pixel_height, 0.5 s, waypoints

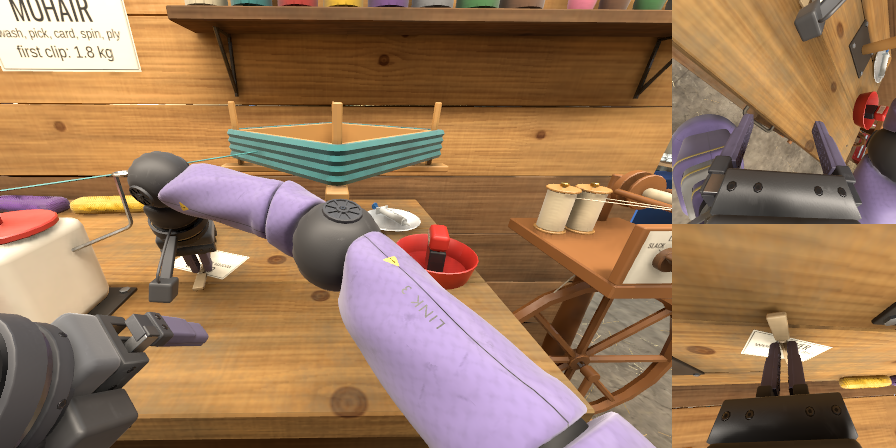R -220 245 378, -11 91 41, -96 0 -28, 8. L -145 198 148, 12 74 66, 68 -54 49, 68. Head -46 24. Camera 271, 0 41 91, 100 0 0

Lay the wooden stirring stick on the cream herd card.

R202267019500500500493 L151372073
